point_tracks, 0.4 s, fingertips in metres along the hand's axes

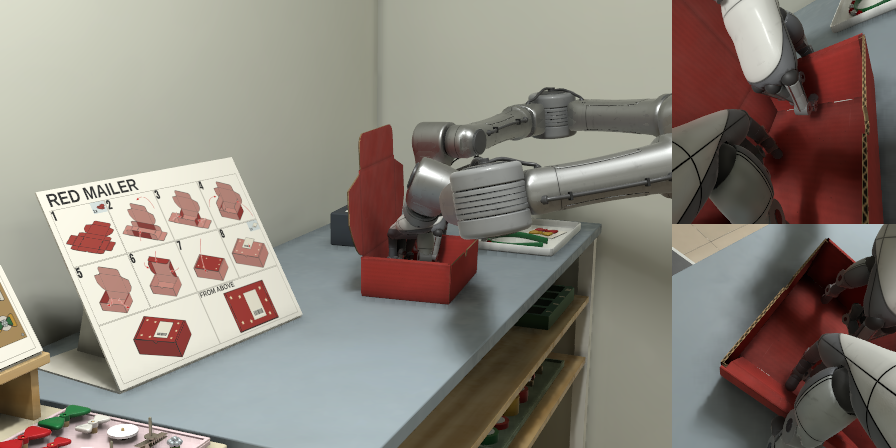R 209 63 1950, 15 79 59, -30 61 -74, 18, tips 16 29 122, 17 80 124, 7 47 80, -11 43 71. L 146 106 1819, 0 98 21, 33 20 -92, 59, tips 10 2 134, 15 -100 135, 7 -47 79, -11 -43 70. Camera 1259, 0 -98 -21
0: (433.1, 206.8, 1.879)
1: (440.2, 248.4, 1.964)
2: (436.0, 260.2, 1.936)
3 thumb: (0.016, 0.029, 0.122)
4 index: (0.017, 0.080, 0.124)
5 middle: (0.007, 0.047, 0.080)
6 ring: (-0.011, 0.043, 0.071)
10: (413.6, 217.0, 1.794)
11: (420.7, 284.5, 1.783)
12: (404.0, 273.8, 1.856)
13 thumb: (0.010, 0.002, 0.134)
14 index: (0.015, -0.100, 0.135)
15 middle: (0.007, -0.047, 0.079)
16 ring: (-0.011, -0.043, 0.070)

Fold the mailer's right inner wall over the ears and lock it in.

0: (432.6, 206.1, 1.884)
1: (439.6, 248.4, 1.967)
2: (436.1, 258.6, 1.943)
3 thumb: (0.017, 0.032, 0.122)
4 index: (0.016, 0.080, 0.123)
6 ring: (-0.011, 0.044, 0.072)
10: (413.1, 228.3, 1.795)
11: (420.5, 295.5, 1.786)
12: (404.2, 284.9, 1.856)
13 thumb: (0.010, -0.001, 0.134)
14 index: (0.016, -0.100, 0.135)
15 middle: (0.007, -0.047, 0.078)
